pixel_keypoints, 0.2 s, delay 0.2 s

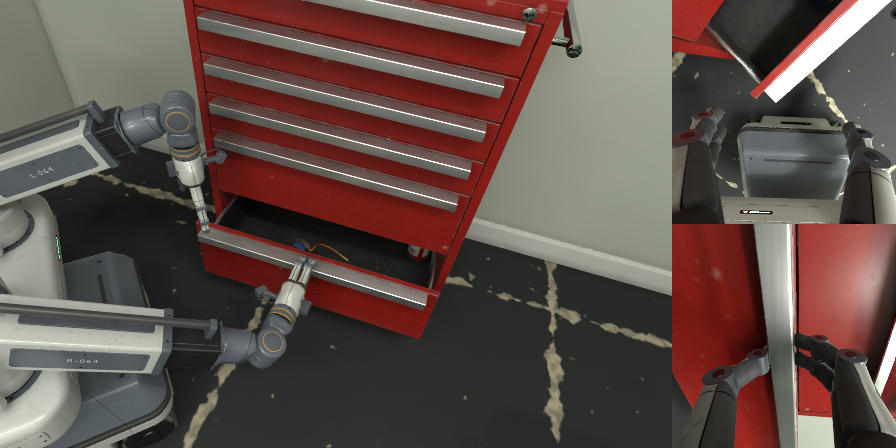R -68 107 1077, 30 -59 75, 12 -76 -64, 13, tips 0 -13 144, 12 16 146, -12 16 145. L -321 -44 1016, -9 69 72, 46 67 -58, 126, tips 0 75 145, 12 -74 147, -12 -74 147. Camera 1032, 9 -69 -72

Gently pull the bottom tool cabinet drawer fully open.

R440656447461603450461594457t500539471i500465481m500465481 L352409500369502500352441500
